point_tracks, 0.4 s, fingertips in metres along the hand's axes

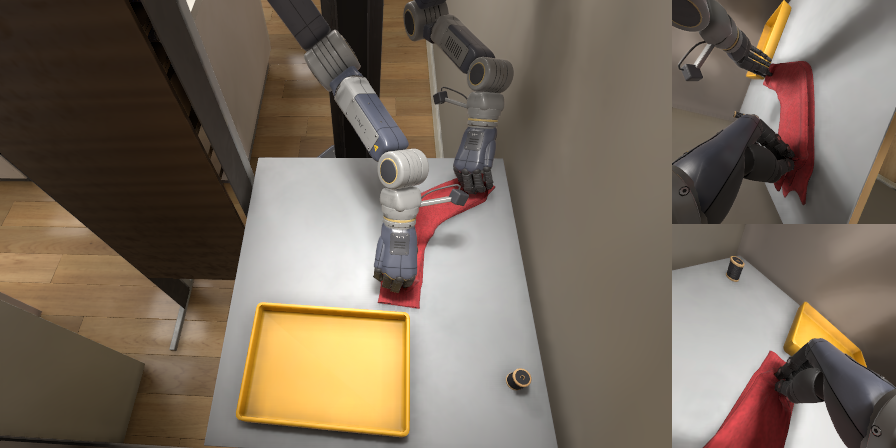R 133 113 820, 6 55 83, -10 83 -54, 0, tips 14 41 125, 22 52 126, 3 49 126, -12 47 122, -27 49 110. L 305 -86 925, 32 65 69, 52 -73 44, 0, tips 14 -37 125, 21 -50 126, 4 -49 126, -12 -47 122, -28 -49 109. Base. Camera 794, -6 -50 -86
0: (406.1, 249.7, 0.720)
1: (401.0, 274.7, 0.826)
2: (400.9, 283.7, 0.815)
3 thumb: (0.014, 0.041, 0.125)
4 index: (0.022, 0.052, 0.126)
5 middle: (0.003, 0.049, 0.126)
6 ring: (-0.012, 0.047, 0.122)
7 little: (-0.027, 0.049, 0.110)
10: (464.4, 143.4, 0.842)
11: (471.3, 182.0, 0.930)
12: (467.9, 188.0, 0.921)
13 thumb: (0.014, -0.037, 0.125)
14 index: (0.021, -0.050, 0.126)
15 middle: (0.004, -0.049, 0.126)
16 ring: (-0.012, -0.047, 0.122)
17 little: (-0.028, -0.049, 0.109)
base: (0.000, 0.000, 0.000)

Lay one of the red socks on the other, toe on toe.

0: (405.5, 255.4, 0.718)
1: (400.5, 274.7, 0.829)
2: (400.3, 294.0, 0.806)
3 thumb: (0.015, 0.026, 0.124)
4 index: (0.021, 0.070, 0.126)
5 middle: (0.004, 0.064, 0.125)
6 ring: (-0.013, 0.064, 0.122)
7 little: (-0.028, 0.068, 0.109)
10: (466.5, 140.1, 0.849)
11: (476.0, 173.4, 0.945)
12: (466.8, 189.9, 0.920)
13 thumb: (0.015, -0.019, 0.124)
14 index: (0.022, -0.072, 0.126)
15 middle: (0.004, -0.070, 0.125)
16 ring: (-0.013, -0.073, 0.122)
17 little: (-0.028, -0.076, 0.109)
